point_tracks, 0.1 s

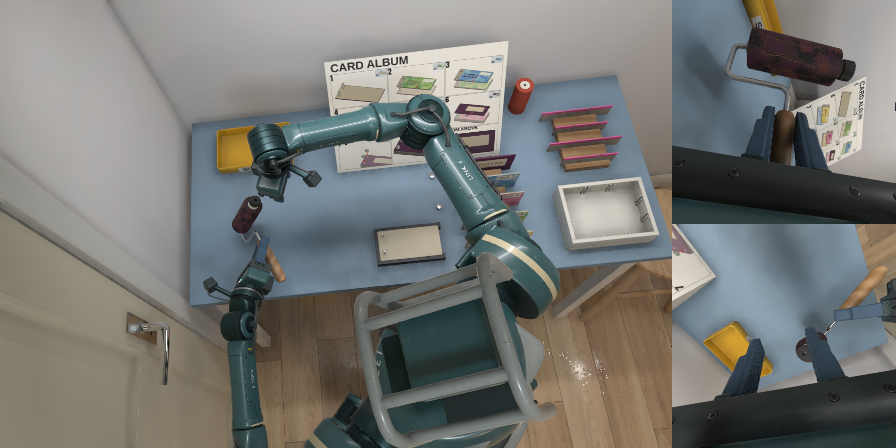R -114 -81 1194, 3 28 96, -22 94 -27, 46. L -171 48 1306, 16 -80 57, 42 -47 -78, 21. Base. Camera 2119, -7 -37 -93
0: (273.2, 163.1, 1.079)
1: (284.7, 170.7, 1.203)
2: (277.2, 199.2, 1.186)
10: (248.3, 288.6, 1.237)
11: (264.1, 239.6, 1.290)
12: (258.4, 247.5, 1.322)
base: (0.000, 0.000, 0.000)

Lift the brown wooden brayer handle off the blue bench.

0: (254.8, 168.5, 1.083)
1: (270.5, 177.2, 1.207)
2: (259.3, 204.6, 1.189)
10: (246.5, 294.6, 1.242)
11: (260.7, 245.8, 1.295)
12: (259.2, 249.5, 1.313)
